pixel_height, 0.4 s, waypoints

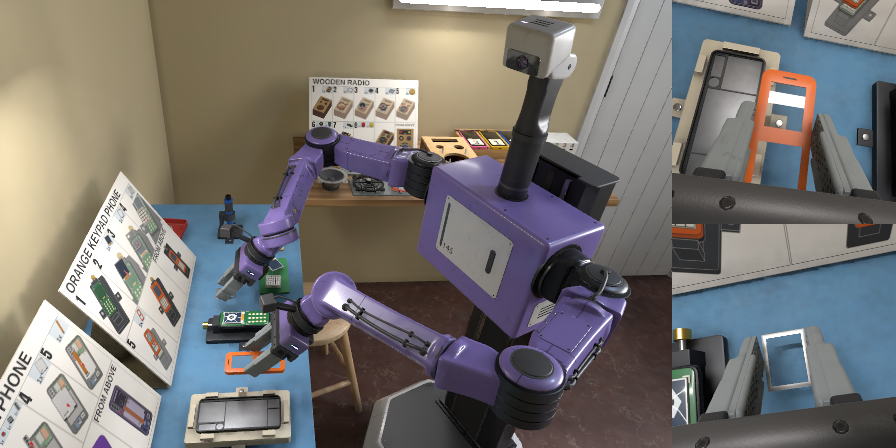R -213 801 890, -61 79 -7, -11 0 99, 37. L -106 741 635, -68 73 -7, -10 -1 99, 47. Base. Camera 848, 4 56 83, 100 -7 0

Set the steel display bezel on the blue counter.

R224295018500500500511 L253357107500500500491 B500500500
